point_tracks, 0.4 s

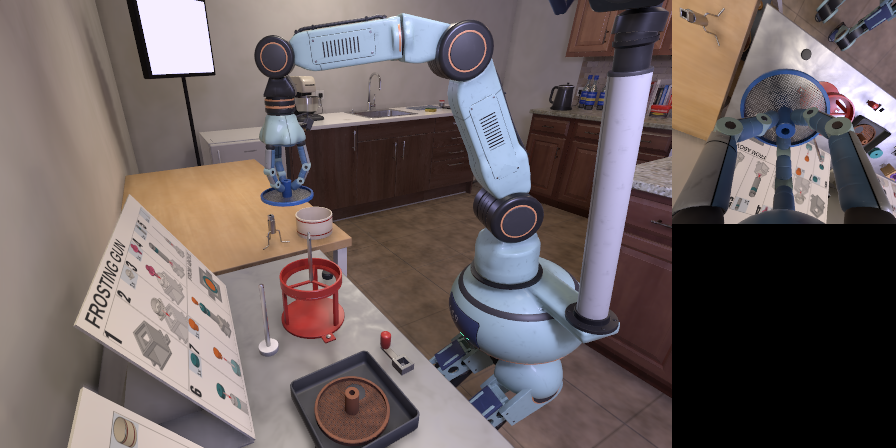R -110 -89 775, 1 90 43, 46 38 -81, 16, tips 0 -15 146, 15 8 146, -14 8 147. Base. Camera 498, -2 -91 -42
0: (280.7, 127.0, 0.724)
1: (282.2, 180.4, 0.789)
2: (287.7, 185.1, 0.760)
3: (0.000, -0.015, 0.146)
4: (0.015, 0.008, 0.146)
5: (-0.014, 0.008, 0.147)
base: (0.000, 0.000, 0.000)

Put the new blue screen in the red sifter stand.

0: (294.5, 127.9, 0.635)
1: (296.6, 189.2, 0.694)
2: (300.6, 192.4, 0.677)
3: (0.000, -0.003, 0.140)
4: (-0.002, -0.001, 0.136)
5: (0.004, -0.001, 0.137)
